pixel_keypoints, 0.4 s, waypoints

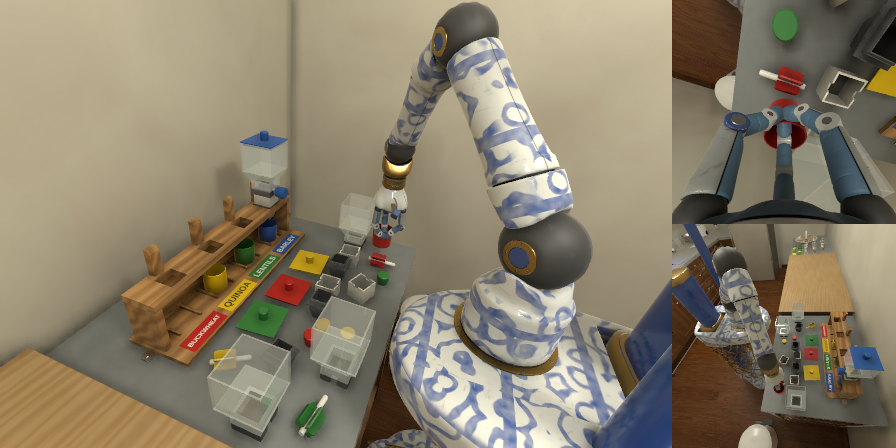R 138 27 967, -7 85 52, -86 -32 41, 0, tips 0 -7 145, 6 2 145, -8 5 146. Base. Camera 609, 7 -86 -51

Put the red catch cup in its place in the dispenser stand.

R533460415533524418522518423t500512493i484494490m517488487 B500500500
